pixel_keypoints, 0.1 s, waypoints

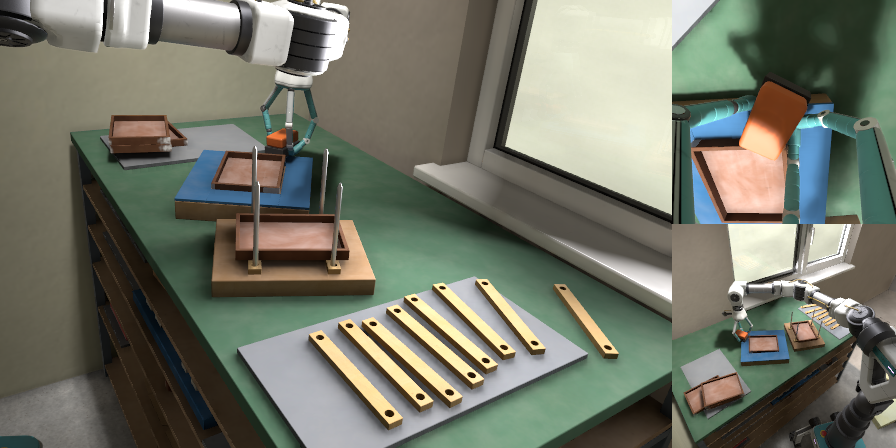R -113 -167 1298, -13 91 39, 83 32 -46, 36, tips 0 -41 198, 5 16 194, -3 16 194. Base. Camera 1290, 8 -89 -44

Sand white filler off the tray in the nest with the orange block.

R453310506440384503455392508t500535491i487482492m507475493 B500500500
